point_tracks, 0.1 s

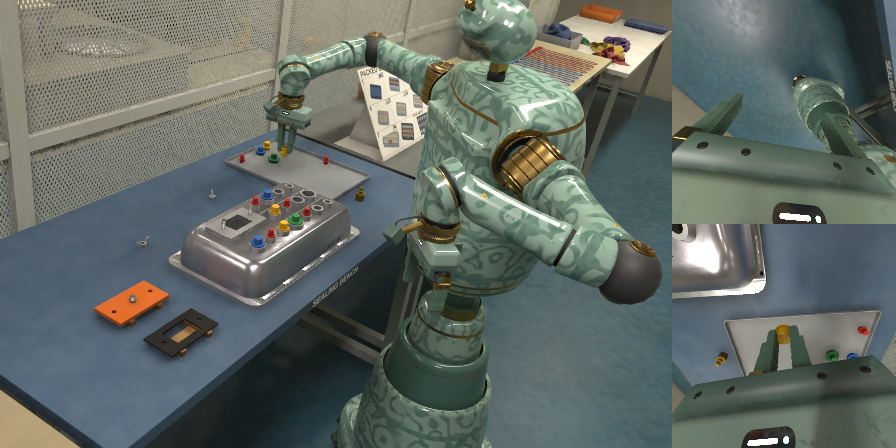R -138 -207 1792, -14 86 49, -92 -30 26, 16. L 144 122 1130, -15 86 48, -22 -50 84, 110. Base. Camera 839, 15 -86 -48
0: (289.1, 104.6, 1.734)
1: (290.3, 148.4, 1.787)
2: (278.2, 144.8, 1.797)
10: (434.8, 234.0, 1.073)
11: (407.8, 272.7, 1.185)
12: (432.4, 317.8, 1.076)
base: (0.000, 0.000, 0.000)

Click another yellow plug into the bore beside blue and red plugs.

0: (288.1, 106.0, 1.682)
1: (286.8, 150.3, 1.737)
2: (279.9, 148.2, 1.742)
10: (434.9, 234.1, 1.072)
11: (407.9, 272.8, 1.185)
12: (432.5, 317.9, 1.076)
